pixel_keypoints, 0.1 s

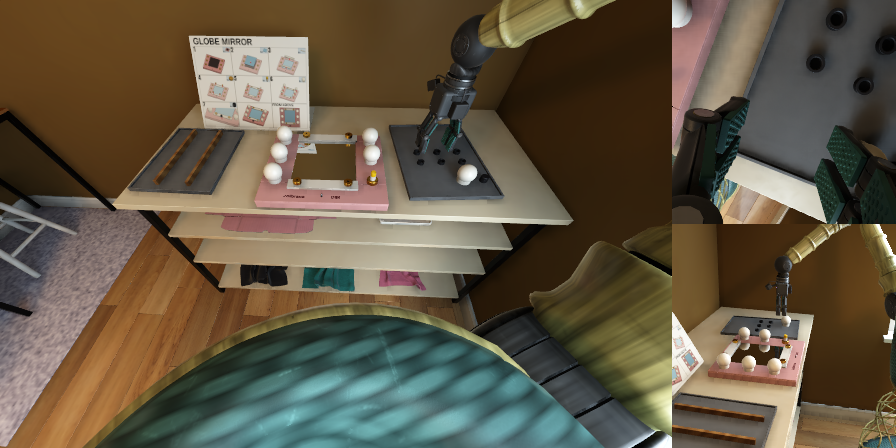R 276 -227 665, -2 61 80, 99 -11 10, 66. Base. Head -19 52. Camera 522, 0 -61 -79

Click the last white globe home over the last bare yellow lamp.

R634314492600382492628377494 B500500500 E500500
